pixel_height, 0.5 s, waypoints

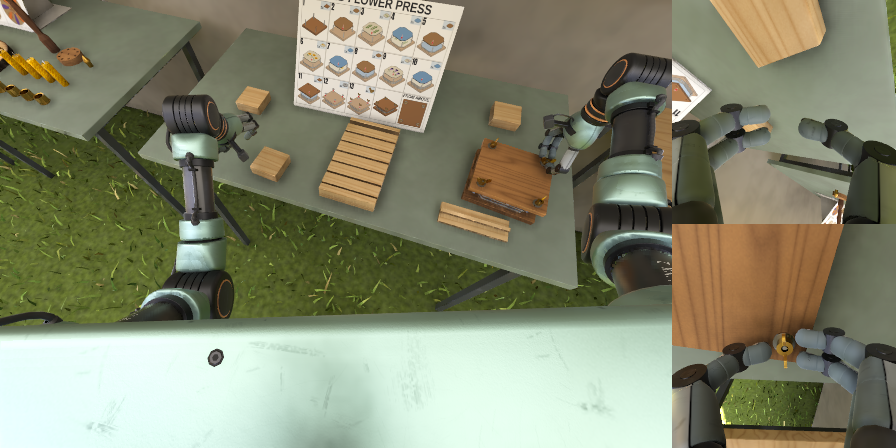R 540 551 452, 0 100 0, 22 0 98, 21, tips 0 -20 129, 12 18 131, -12 19 131. L -251 526 510, -1 82 58, -80 34 -49, 24, tips 0 22 129, 12 -20 131, -12 -20 130. Base. Camera 613, 0 89 45, 100 0 0

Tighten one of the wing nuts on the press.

R545161061500503500485t500505500i500490500m500490500 L238138086500500500501t500500500i500500500m500500500 B500500500
